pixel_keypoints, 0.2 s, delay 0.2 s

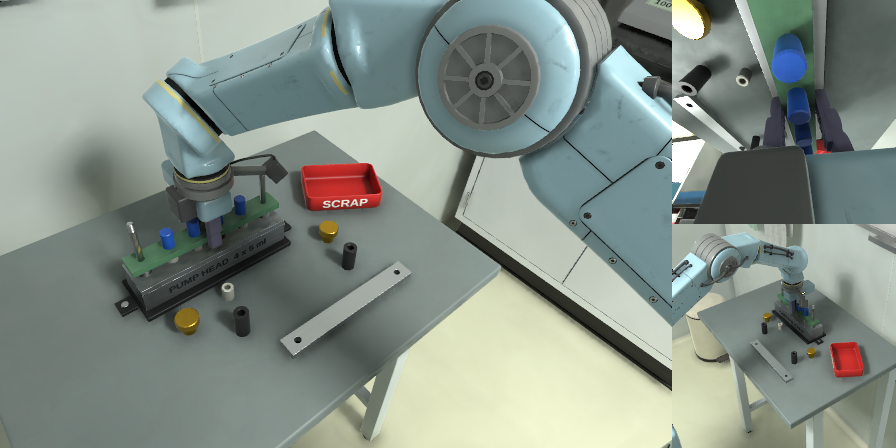R -165 16 625, -8 72 69, -65 -56 50, 29. Camera 527, 8 -72 -69

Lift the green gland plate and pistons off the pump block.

R365398486379515500372502477
